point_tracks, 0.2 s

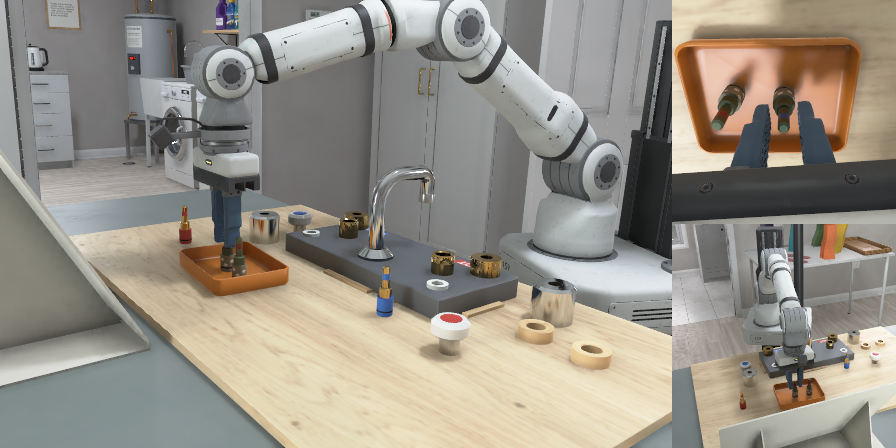R -154 17 898, -2 97 26, -59 -22 78, 22. Camera 1117, 3 -97 -26
0: (223.7, 150.0, 0.867)
1: (232.9, 238.2, 0.882)
2: (219.4, 231.4, 0.914)

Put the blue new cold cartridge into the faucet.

0: (223.8, 149.9, 0.867)
1: (234.4, 238.9, 0.878)
2: (218.0, 230.6, 0.918)
